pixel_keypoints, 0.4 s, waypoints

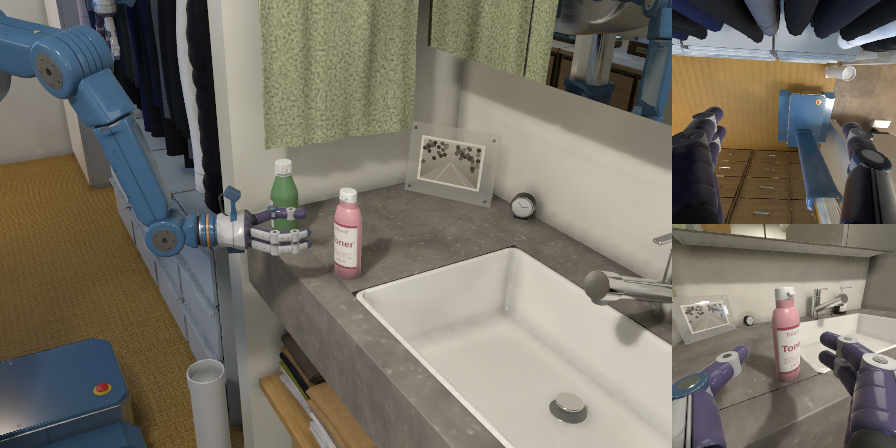R -64 4 1183, 99 -5 9, 10 45 -89, 78, tips 0 -48 145, 12 47 147, -12 47 147. L -603 -470 1768, 0 89 45, 47 40 -79, 126, tips 0 75 145, 12 -74 147, -12 -74 147. Camera 1495, 0 -89 -45

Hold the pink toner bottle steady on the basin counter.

R421509503485489500490522507t500504500i500495500m500495500 L269168500281245500270230500
